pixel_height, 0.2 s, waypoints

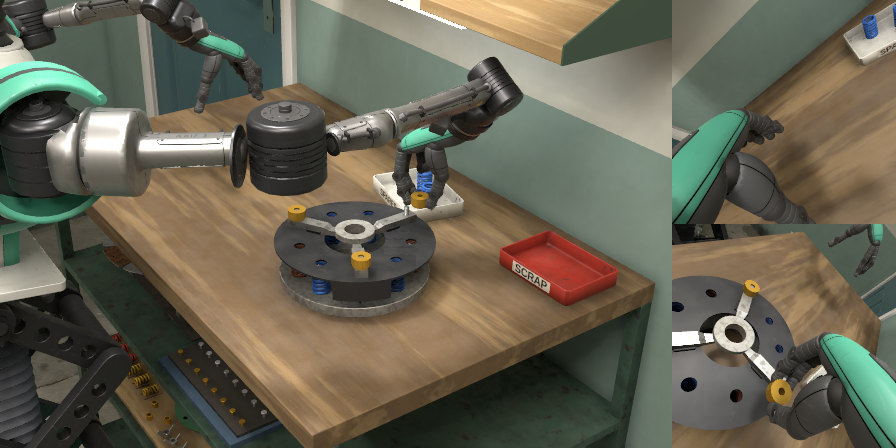R 126 672 1295, 0 100 -2, -76 1 65, 18, tips 15 28 124, 25 62 125, 6 60 124, -10 43 56, -22 42 51. L -191 647 1624, 1 100 0, -84 0 -55, 96, tips 15 12 123, 21 -106 124, 4 -106 125, -13 -107 122, -28 -104 102. Base. Camera 796, 0 48 87, 100 0 0

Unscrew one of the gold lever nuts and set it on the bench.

R440211123500545500485t503521493i497487496m500491496r500499500l501500500 L228099149500500500500 B500500500
